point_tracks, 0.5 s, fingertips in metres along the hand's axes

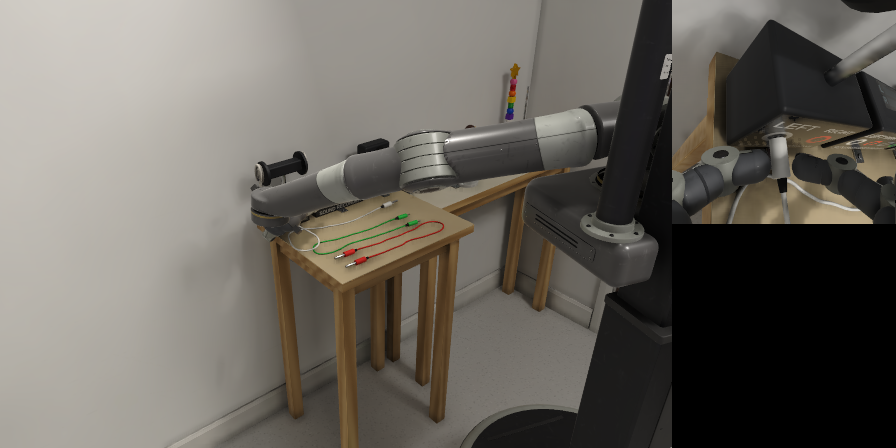R -125 -13 1448, 8 9 99, 72 -69 1, 16, tips 0 -23 157, 30 105 172, 0 17 158, -30 99 175. Camera 703, -4 -88 -47
0: (282.1, 213.5, 1.329)
1: (285.2, 222.9, 1.448)
2: (294.5, 213.9, 1.448)
3 thumb: (0.000, -0.023, 0.157)
4 index: (0.030, 0.105, 0.172)
5 middle: (0.000, 0.017, 0.158)
6 ring: (-0.030, 0.099, 0.175)

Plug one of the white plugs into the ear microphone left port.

0: (282.4, 214.3, 1.326)
1: (286.4, 222.7, 1.445)
2: (294.0, 215.4, 1.445)
3 thumb: (0.000, -0.017, 0.158)
4 index: (0.030, 0.125, 0.157)
5 middle: (0.000, 0.015, 0.160)
6 ring: (-0.030, 0.124, 0.157)
